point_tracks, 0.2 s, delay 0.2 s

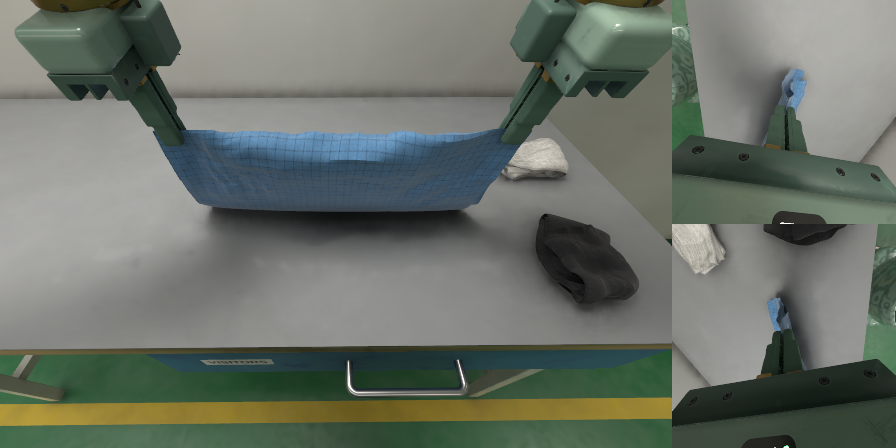R 194 -103 299, -2 53 85, -1 85 -53, 2. L -180 -102 301, 0 53 85, 1 -85 53, 2. Base. Head 0 50. Camera 486, 0 -64 -76
0: (608.7, -9.5, 0.197)
1: (509.8, 121.6, 0.304)
2: (516.8, 135.2, 0.293)
10: (86.1, -5.2, 0.199)
11: (173.8, 123.3, 0.307)
12: (167.3, 136.7, 0.295)
base: (0.000, 0.000, 0.000)
head: (-0.001, 0.873)

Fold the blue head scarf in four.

0: (605.3, -9.2, 0.199)
1: (508.1, 119.9, 0.308)
2: (515.9, 135.3, 0.294)
10: (89.0, -4.0, 0.202)
11: (174.6, 123.7, 0.309)
12: (168.7, 135.7, 0.298)
